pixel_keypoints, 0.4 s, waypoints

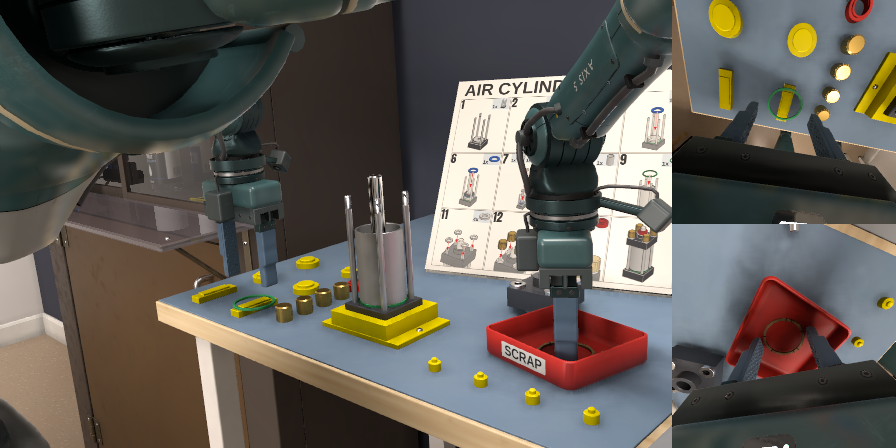R 231 117 709, 9 97 23, -28 24 -93, 61. L -113 62 922, 8 97 23, 69 12 -72, 70. Base. Camera 310, -8 -97 -22

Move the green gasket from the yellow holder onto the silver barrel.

R718413528711567527732602525 L408468506439610506398591505
